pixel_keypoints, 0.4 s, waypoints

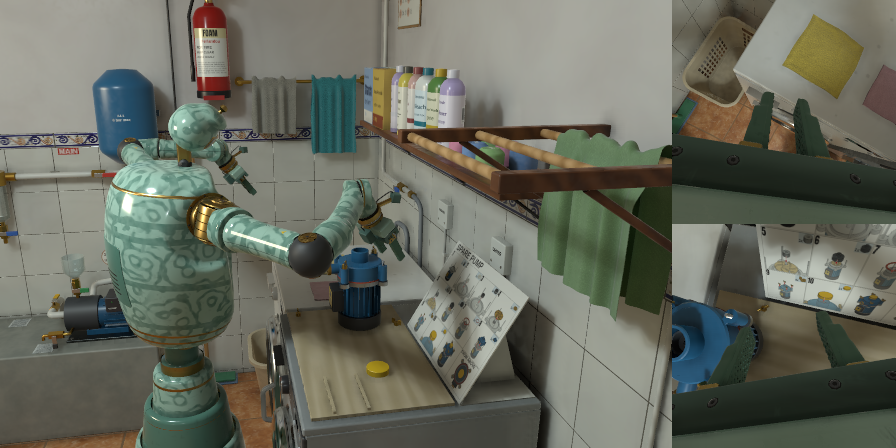R 147 74 1547, 45 70 55, 58 24 -78, 64. L -320 -126 2191, 55 67 49, 47 24 -85, 22. Base. Camera 797, 0 -96 -28

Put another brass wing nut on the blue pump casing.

R553517541559569520566583524 L395415500 B500500500
